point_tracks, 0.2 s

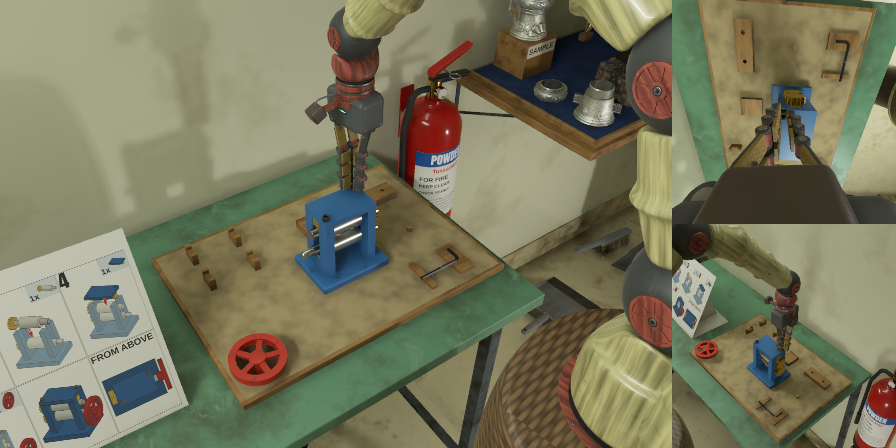R 34 -81 1158, 2 77 64, 63 49 -60, 9. Base. Camera 880, -2 -76 -65
0: (353.9, 120.8, 1.081)
1: (348.6, 175.0, 1.166)
2: (358.9, 182.0, 1.149)
base: (0.000, 0.000, 0.000)

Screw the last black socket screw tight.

0: (353.6, 120.6, 1.081)
1: (345.7, 173.0, 1.171)
2: (361.4, 183.8, 1.145)
